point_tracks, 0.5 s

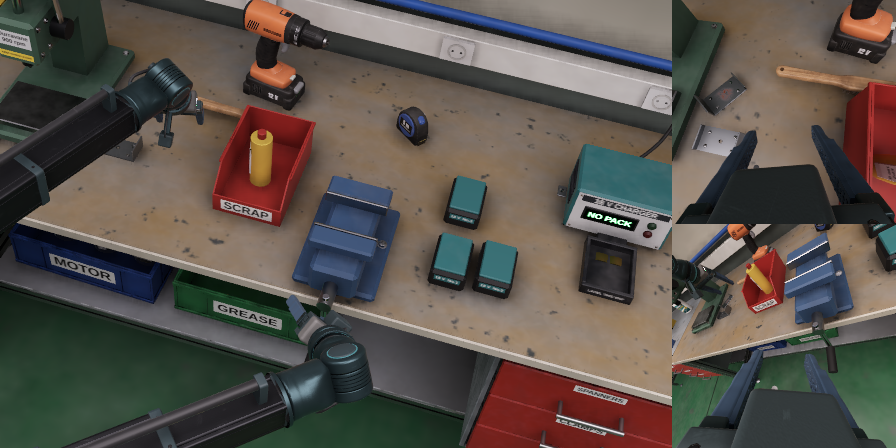R -46 143 1468, -25 -25 94, 73 59 35, 52. L -310 -210 1821, -8 14 99, 100 5 7, 68. Camera 2206, 9 -64 -76
0: (324.7, 339.5, 1.355)
1: (289.7, 299.7, 1.455)
2: (322.9, 324.5, 1.480)
10: (173.4, 100.7, 1.703)
11: (201.4, 118.3, 1.824)
12: (156.5, 115.7, 1.818)

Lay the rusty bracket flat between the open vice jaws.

0: (324.7, 339.5, 1.356)
1: (289.8, 299.7, 1.455)
2: (322.9, 324.5, 1.480)
10: (166.3, 72.8, 1.757)
11: (178.4, 90.4, 1.884)
12: (137.4, 101.8, 1.851)
